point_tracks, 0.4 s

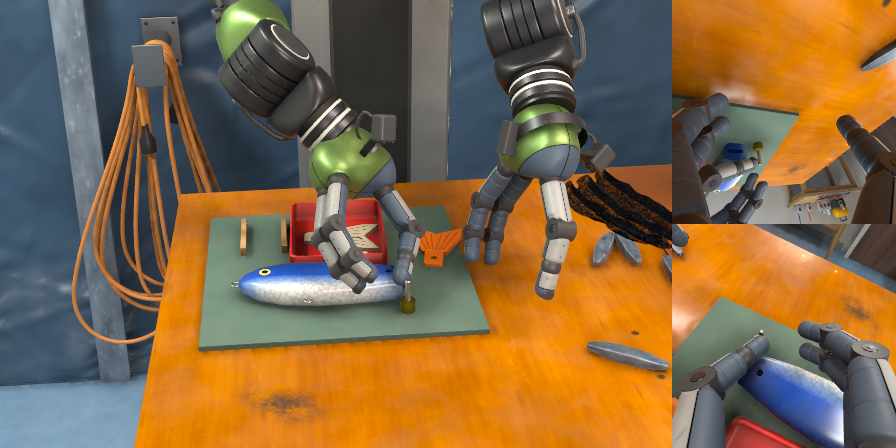R 42 44 926, 23 88 -41, -85 -2 -53, 26, tips 0 -22 145, 12 21 147, -12 21 147. L 168 38 930, -20 97 16, 35 22 -91, 100, tips 0 59 145, 12 -58 146, -12 -58 146. Camera 516, -3 -89 -46
0: (349.7, 160.6, 0.975)
1: (399.6, 269.6, 0.938)
2: (359.3, 269.8, 0.914)
3: (0.000, -0.022, 0.145)
4: (0.012, 0.021, 0.147)
5: (-0.012, 0.021, 0.147)
10: (541.0, 139.4, 0.911)
11: (546.2, 280.8, 0.876)
12: (481.5, 247.9, 0.985)
13: (0.000, 0.059, 0.145)
14: (0.012, -0.058, 0.146)
15: (-0.012, -0.058, 0.146)

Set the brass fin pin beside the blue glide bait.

0: (354.0, 166.4, 0.966)
1: (404.5, 276.6, 0.930)
2: (364.0, 277.0, 0.905)
10: (540.9, 139.2, 0.911)
11: (546.4, 280.7, 0.876)
12: (481.2, 247.6, 0.985)
13: (0.000, 0.060, 0.145)
